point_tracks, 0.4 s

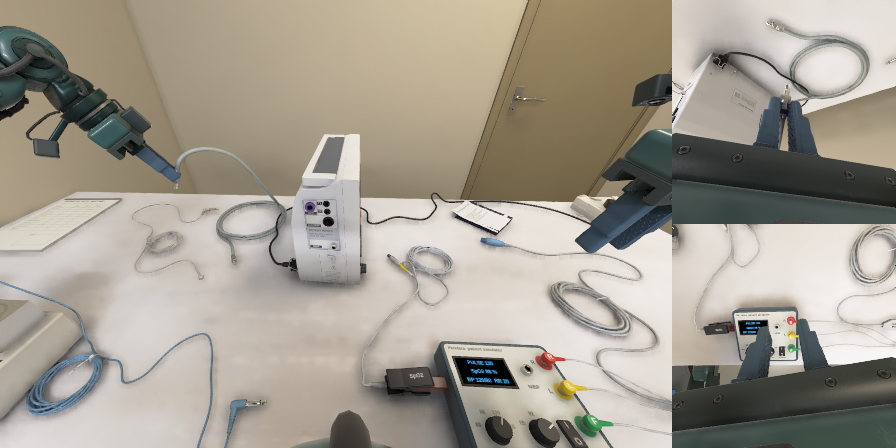R 314 17 268, -3 71 71, 99 -8 12, 30. L -329 -103 463, 40 55 73, -56 -48 67, 11. Base. Camera 424, 0 -82 -57
0: (736.0, 137.0, 0.183)
1: (587.6, 239.4, 0.265)
2: (624.3, 235.5, 0.271)
10: (102.0, 118.6, 0.375)
11: (169.6, 169.1, 0.473)
12: (170.9, 174.2, 0.453)
base: (0.000, 0.000, 0.000)

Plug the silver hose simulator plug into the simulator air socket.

0: (736.8, 136.8, 0.183)
1: (587.9, 239.4, 0.265)
2: (624.7, 235.5, 0.271)
10: (66.5, 61.8, 0.307)
11: (168.1, 121.8, 0.394)
12: (167.1, 124.2, 0.380)
